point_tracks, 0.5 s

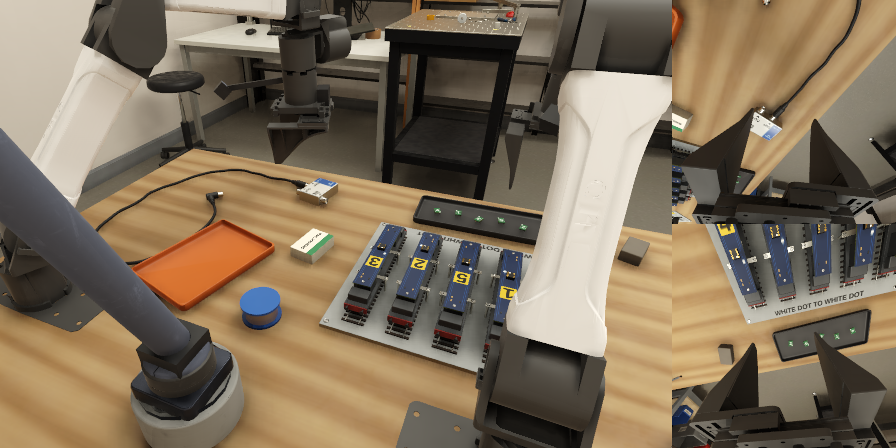R 281 -51 582, -4 85 53, -91 -25 32, 75. L -100 -139 788, 4 82 57, 8 -57 82, 75. Camera 393, -1 -84 -54
0: (570.9, 97.3, 0.519)
1: (579.7, 193.7, 0.567)
2: (505.0, 178.3, 0.597)
10: (273.2, 81.8, 0.720)
11: (285.4, 137.1, 0.827)
12: (275.8, 159.0, 0.749)

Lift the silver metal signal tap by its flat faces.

10: (310.0, 97.1, 0.708)
11: (327.8, 152.7, 0.809)
12: (300.2, 173.8, 0.742)
